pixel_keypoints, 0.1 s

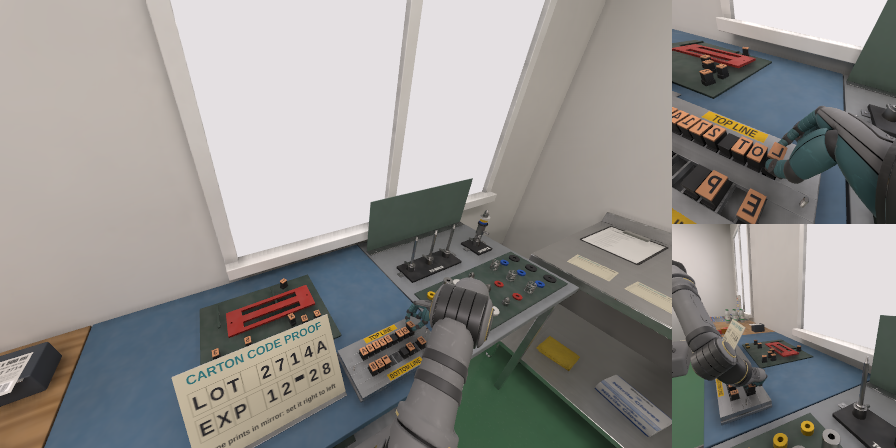R 241 321 793, -49 85 18, -44 -41 80, 9, tips 13 24 104, 13 53 105, 5 38 52. Base. Head -26 31. Camera 741, 0 -85 -52

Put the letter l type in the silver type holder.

R596606494576652506572645495t501514496i502486495m500500501 B500500500
